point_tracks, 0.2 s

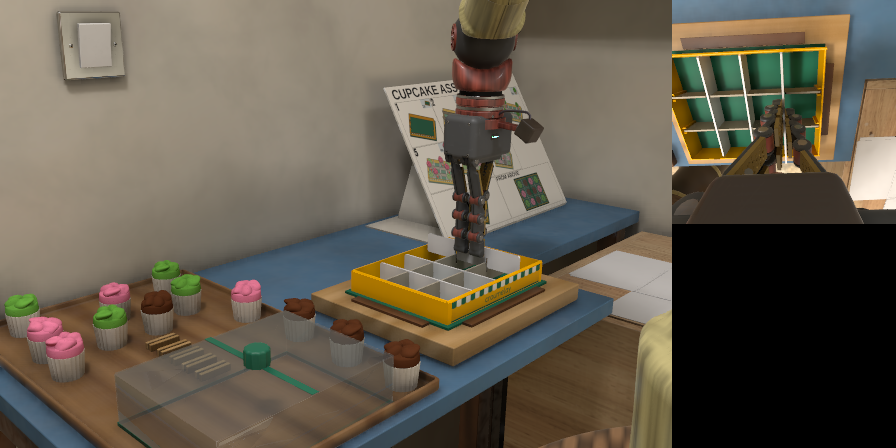R 192 24 1027, 0 96 27, 71 -19 67, 2. Camera 393, 0 -96 -28
0: (476.1, 155.6, 0.994)
1: (467.0, 241.6, 1.020)
2: (476.0, 238.4, 1.035)

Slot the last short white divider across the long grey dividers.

0: (475.1, 160.0, 0.997)
1: (466.6, 245.6, 1.023)
2: (475.0, 242.6, 1.036)
